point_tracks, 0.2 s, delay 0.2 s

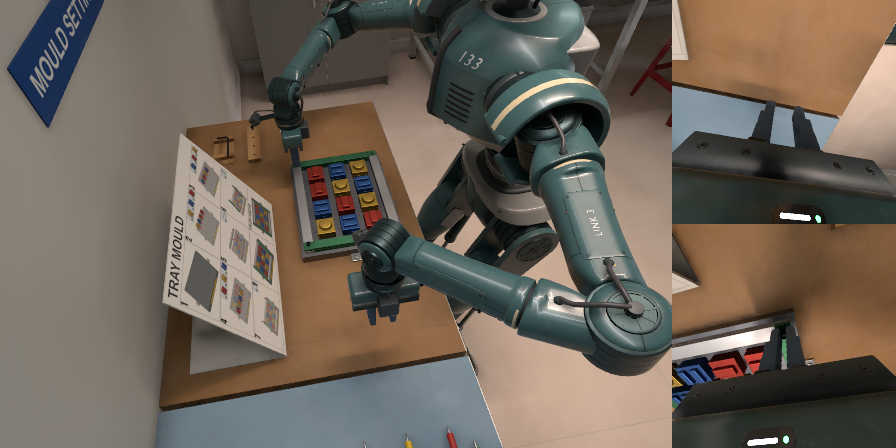R -108 -171 1178, 6 65 76, -16 -75 65, 8. L 83 165 792, 6 65 76, 99 -16 5, 26. Base. Camera 832, -6 -65 -76
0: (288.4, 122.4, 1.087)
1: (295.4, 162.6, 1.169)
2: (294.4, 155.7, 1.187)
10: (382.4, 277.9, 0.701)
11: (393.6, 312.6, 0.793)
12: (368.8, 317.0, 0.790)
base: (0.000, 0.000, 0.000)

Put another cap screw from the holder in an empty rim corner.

0: (288.4, 122.6, 1.088)
1: (295.7, 164.5, 1.165)
2: (294.1, 154.2, 1.192)
10: (382.4, 278.1, 0.701)
11: (393.6, 312.8, 0.793)
12: (368.8, 317.1, 0.791)
